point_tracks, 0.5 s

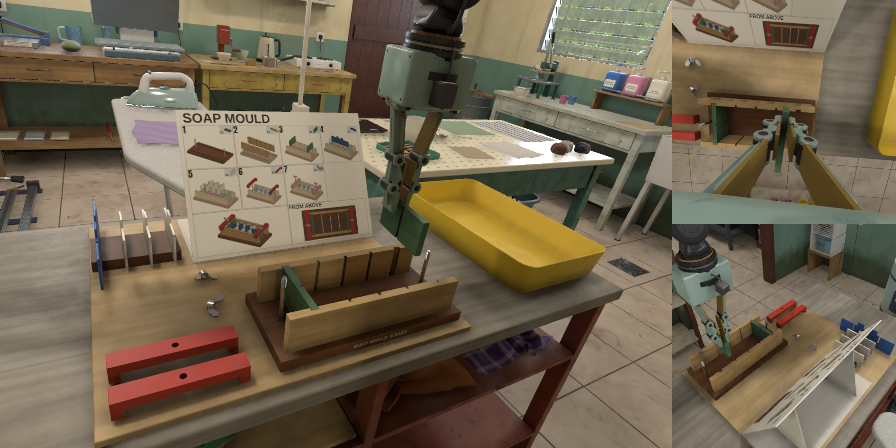R 108 -48 733, -15 88 44, 90 -6 43, 11. Camera 484, 13 -89 -45
0: (412.5, 128.9, 0.680)
1: (389.0, 196.3, 0.727)
2: (403.6, 195.7, 0.740)

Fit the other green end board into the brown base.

0: (427.0, 156.9, 0.705)
1: (407.6, 220.6, 0.754)
2: (416.3, 219.4, 0.764)
